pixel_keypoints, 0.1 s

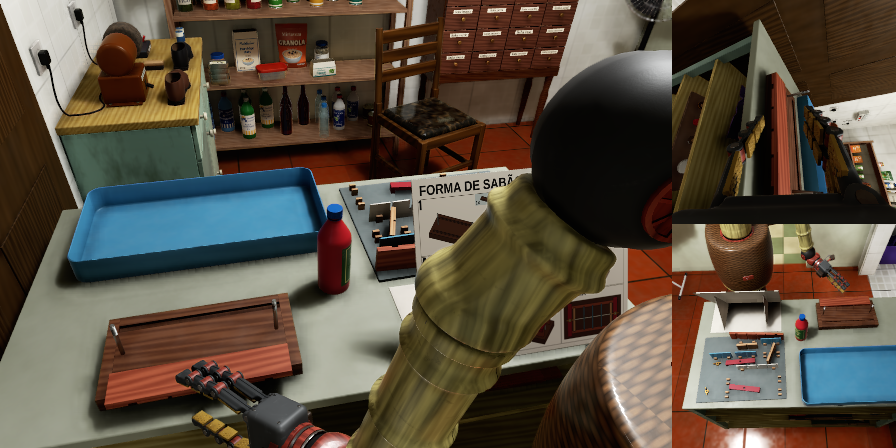R -186 242 672, -79 -12 60, -7 -96 -28, 63. Base. Camera 678, 1 -79 -61

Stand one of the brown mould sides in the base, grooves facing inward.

R427815507371800507362725504 B500500500
